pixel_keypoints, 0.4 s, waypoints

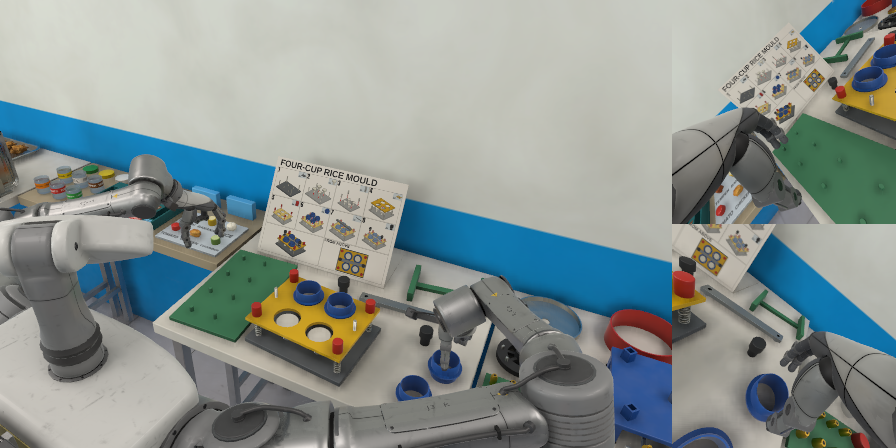R 251 282 1117, -3 85 53, 44 -46 77, 75, tips 11 6 134, 26 96 135, 7 96 135, -11 43 71. L -339 34 1284, -2 85 52, -72 35 -60, 71, tips 12 -7 134, 26 -94 136, 7 -94 135, -10 -44 71. Base. Camera 893, 3 -85 -52

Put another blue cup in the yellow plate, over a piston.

R618624501604708498616664503t500499500i500500500m500500500r500500500 L363457500t500500500i501500500m500500500r500500500 B500500500
